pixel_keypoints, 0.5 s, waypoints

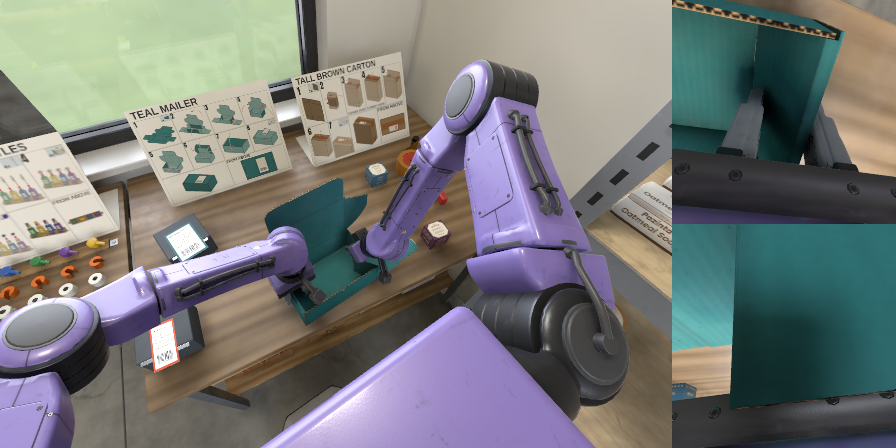R 51 73 838, -31 16 94, -81 48 -35, 6. L -102 175 728, -3 60 80, -83 44 -35, 38. Base. Head -32 54. Camera 743, 0 -58 -81

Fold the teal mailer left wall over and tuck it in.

R534531507519535504514540507 L452574508449613509462601501 B500500500
